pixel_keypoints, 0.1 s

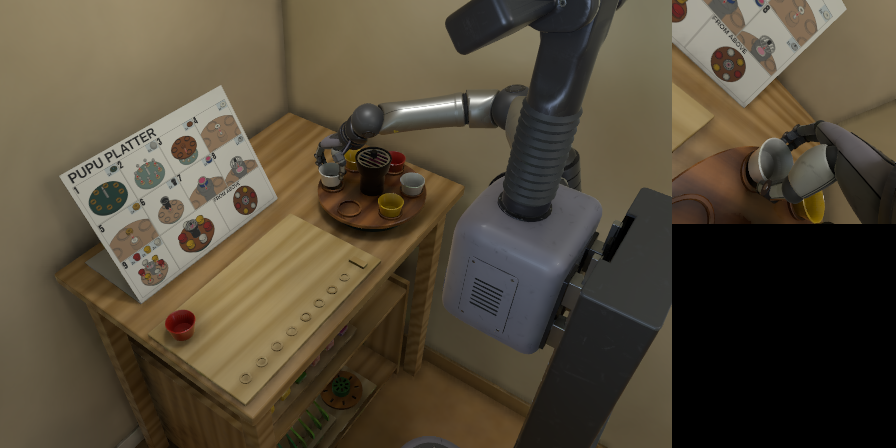R -10 -126 1420, 0 74 68, -69 -49 53, 48, tips 13 9 104, 20 70 105, 5 69 105, -9 36 47. Base. Camera 975, 0 -73 -68

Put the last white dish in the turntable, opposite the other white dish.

R496356505504427507489412502t501511499i499493500m500494499r500500500
